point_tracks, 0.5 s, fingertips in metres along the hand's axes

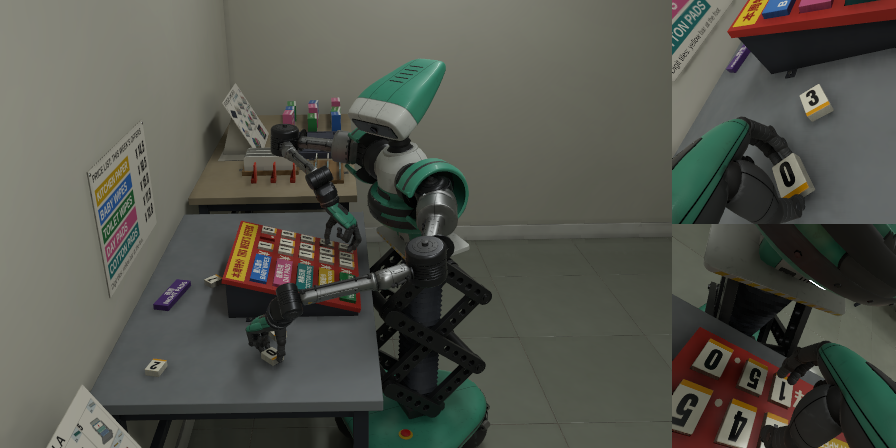R 9 60 2007, -22 90 38, 96 26 -5, 56, tips 15 11 125, 24 82 125, 6 82 125, -10 40 62, -22 39 57. L -158 315 1615, 3 91 40, 68 28 -68, 41, tips 15 -18 124, 23 -75 125, 6 -74 125, -10 -40 63, -21 -39 57. Base. Camera 967, -2 -91 -41
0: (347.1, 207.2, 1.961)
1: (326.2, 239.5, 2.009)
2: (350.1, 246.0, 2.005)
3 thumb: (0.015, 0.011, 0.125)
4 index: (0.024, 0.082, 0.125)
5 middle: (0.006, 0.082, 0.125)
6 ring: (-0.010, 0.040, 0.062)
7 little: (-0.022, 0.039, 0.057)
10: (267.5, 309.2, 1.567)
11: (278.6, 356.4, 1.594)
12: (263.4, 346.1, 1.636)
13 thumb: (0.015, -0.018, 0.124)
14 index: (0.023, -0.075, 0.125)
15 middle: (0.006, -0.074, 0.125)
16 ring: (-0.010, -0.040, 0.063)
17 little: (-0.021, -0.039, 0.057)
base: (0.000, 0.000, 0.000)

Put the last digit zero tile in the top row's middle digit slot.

0: (307.9, 187.0, 2.024)
1: (294.6, 218.0, 2.094)
2: (311.4, 226.8, 2.049)
6 ring: (-0.010, 0.040, 0.066)
7 little: (-0.022, 0.039, 0.059)
10: (267.2, 277.9, 1.589)
11: (275.7, 323.6, 1.623)
12: (263.2, 316.9, 1.652)
13 thumb: (0.015, -0.035, 0.121)
14 index: (0.022, -0.065, 0.123)
15 middle: (0.006, -0.064, 0.122)
16 ring: (-0.010, -0.040, 0.059)
17 little: (-0.021, -0.040, 0.053)
